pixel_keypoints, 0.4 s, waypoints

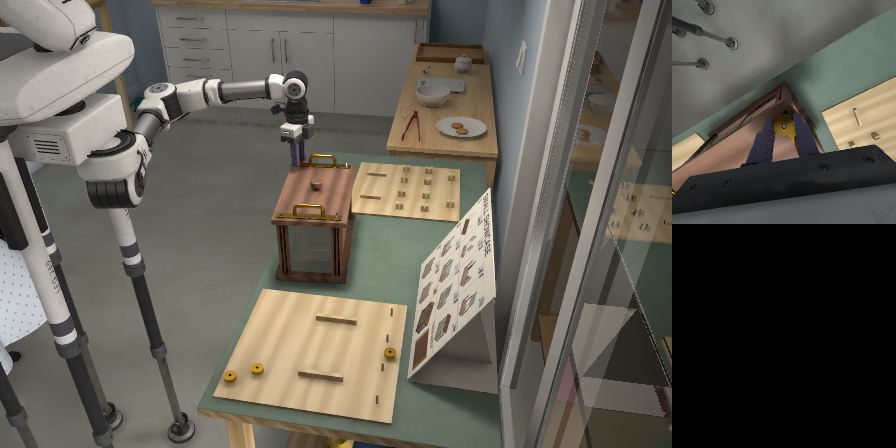R -108 -190 1661, 1 84 55, 46 -49 74, 27. Base. Camera 965, -1 -84 -55

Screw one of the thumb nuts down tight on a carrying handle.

R460345500458404505466399496 B500500500
